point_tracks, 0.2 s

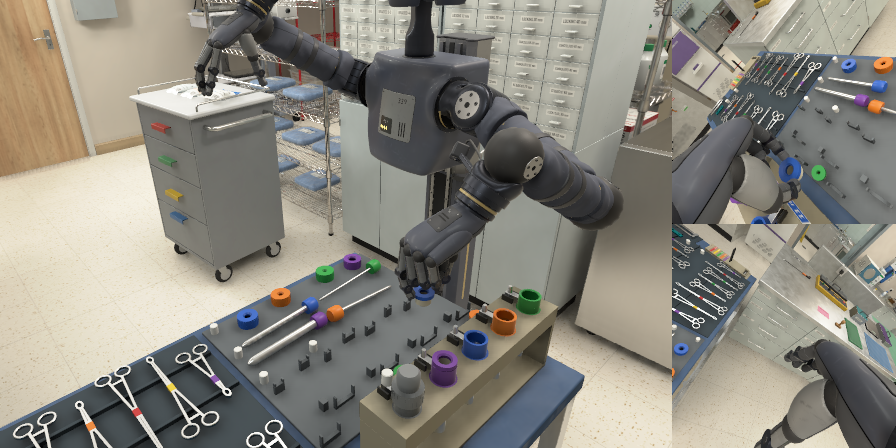R -197 -273 959, 3 89 46, -83 28 -49, 96, tips 15 -12 123, 21 106 124, 4 106 125, -13 107 122, -28 104 102. L 128 94 708, 2 88 47, 96 -15 24, 14, tips 16 -27 124, 16 -67 125, 7 -45 63, -10 -42 56, -22 -41 51. Base. Camera 590, -3 -89 -46
0: (226.5, 18.0, 0.904)
1: (261.2, 79.8, 0.988)
2: (206.5, 88.4, 0.931)
3: (0.015, -0.012, 0.123)
4: (0.021, 0.106, 0.124)
5: (0.004, 0.106, 0.125)
6: (-0.013, 0.107, 0.122)
7: (-0.028, 0.104, 0.102)
10: (429.2, 213.9, 0.651)
11: (434.1, 285.5, 0.712)
12: (412.8, 289.8, 0.704)
13: (0.016, -0.027, 0.124)
14: (0.016, -0.067, 0.125)
15: (0.007, -0.045, 0.063)
16: (-0.010, -0.042, 0.056)
17: (-0.022, -0.041, 0.051)
base: (0.000, 0.000, 0.000)

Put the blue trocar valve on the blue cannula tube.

0: (226.6, 17.9, 0.904)
1: (261.2, 79.9, 0.987)
2: (206.5, 88.3, 0.931)
10: (463.6, 221.2, 0.609)
11: (461.5, 297.8, 0.668)
12: (448.7, 301.0, 0.662)
13: (0.017, -0.042, 0.119)
14: (0.018, -0.051, 0.121)
15: (0.007, -0.046, 0.062)
17: (-0.021, -0.041, 0.051)
